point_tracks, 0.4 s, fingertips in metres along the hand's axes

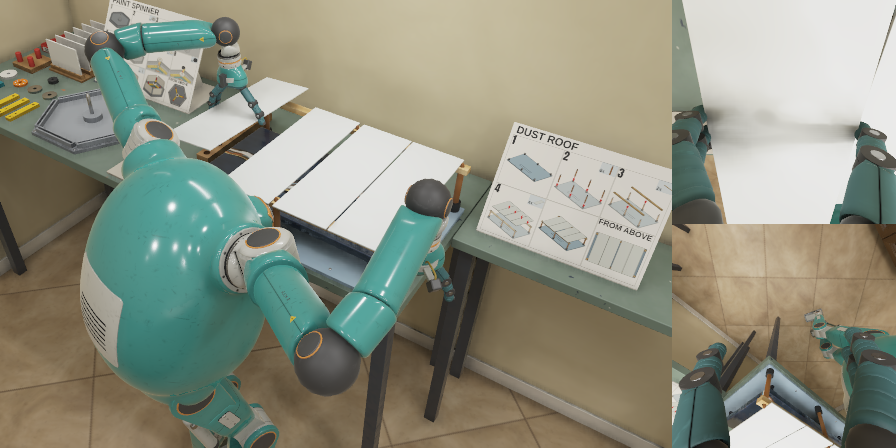R 137 142 1167, -3 76 65, -96 16 -24, 126, tips 0 -75 146, 12 74 147, -12 74 147. L -270 -302 1774, 3 78 63, 85 31 -43, 126, tips 0 83 140, 12 -83 140, -12 -83 140. Base. Camera 2000, 3 -76 -65
0: (418.8, 253.2, 1.088)
1: (447.8, 293.7, 1.184)
2: (372.7, 309.4, 1.149)
3 thumb: (0.000, -0.075, 0.146)
4 index: (0.012, 0.074, 0.147)
5 middle: (-0.012, 0.074, 0.147)
10: (230.7, 72.8, 1.699)
11: (257.7, 119.5, 1.743)
12: (216.1, 106.9, 1.805)
13 thumb: (0.000, 0.083, 0.140)
14 index: (0.012, -0.083, 0.140)
15 middle: (-0.012, -0.083, 0.140)
base: (0.000, 0.000, 0.000)

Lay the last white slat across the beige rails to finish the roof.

0: (418.9, 253.2, 1.088)
1: (447.9, 293.7, 1.184)
2: (372.9, 309.4, 1.149)
4 index: (0.012, 0.074, 0.146)
5 middle: (-0.012, 0.073, 0.146)
10: (235.8, 81.4, 1.669)
11: (263.7, 128.6, 1.711)
12: (221.7, 116.4, 1.776)
13 thumb: (0.000, 0.064, 0.148)
14 index: (0.012, -0.070, 0.146)
15 middle: (-0.012, -0.071, 0.145)
